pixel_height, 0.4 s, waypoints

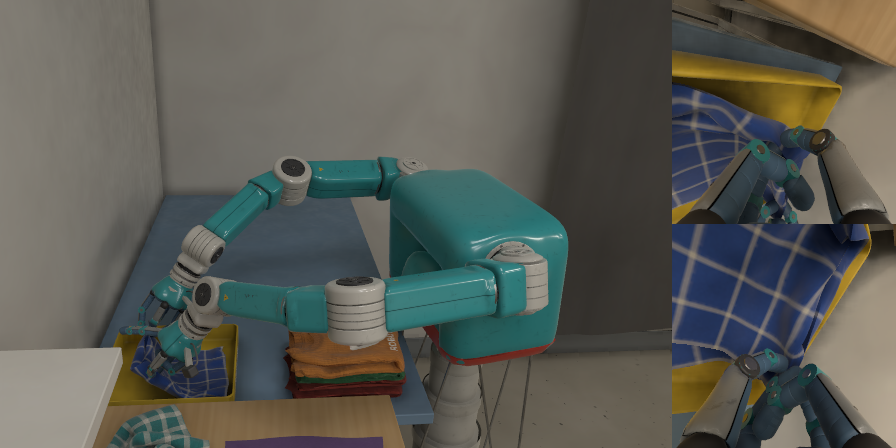R -363 703 1067, -51 81 -30, -86 -49 12, 0, tips 0 -4 120, -17 0 77, 0 9 123, 12 0 97. L -318 711 943, -60 80 1, -31 -22 -93, 1, tips 0 5 121, -17 0 79, 0 -9 123, -98 0 106. Base. Camera 786, 2 38 92, 100 -4 0

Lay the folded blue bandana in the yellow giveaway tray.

R141342057502502507500t500506496i500500503m500491495r506500490 L145379057498494499499t500495497i500500500m500508496 B500500500
